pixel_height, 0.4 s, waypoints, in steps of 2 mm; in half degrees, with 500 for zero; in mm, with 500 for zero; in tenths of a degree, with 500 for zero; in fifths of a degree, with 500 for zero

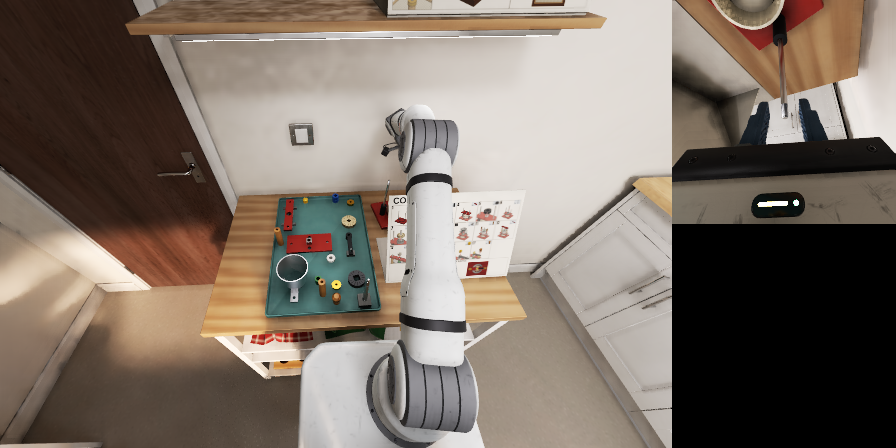R 321 588 730, 54 83 -15, 28 0 96, 34. Base. Head -2 50. Camera 1638, 0 76 65, 100 0 0

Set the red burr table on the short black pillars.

R408171545503494510544 B500500500
